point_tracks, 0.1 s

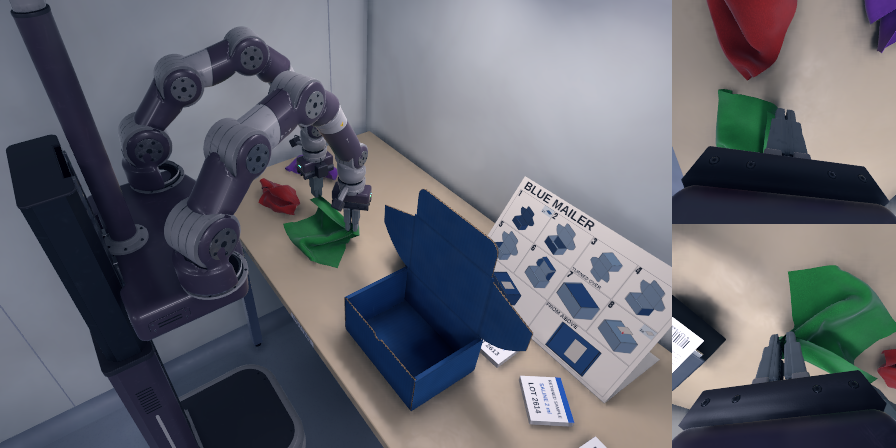R 43 2 1312, 3 76 65, -97 -13 19, 9. L -57 -96 1440, 2 76 65, 85 -35 39, 2. Base. Camera 951, -3 -75 -66
0: (350.7, 187.7, 1.234)
1: (356.4, 224.3, 1.309)
2: (345.7, 222.9, 1.315)
10: (313.7, 156.1, 1.361)
11: (318.8, 189.2, 1.444)
12: (312.4, 191.6, 1.436)
base: (0.000, 0.000, 0.000)

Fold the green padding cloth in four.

0: (351.1, 187.7, 1.235)
1: (356.4, 224.2, 1.310)
2: (346.7, 222.9, 1.316)
10: (314.3, 156.4, 1.363)
11: (319.6, 189.3, 1.446)
12: (312.9, 191.9, 1.437)
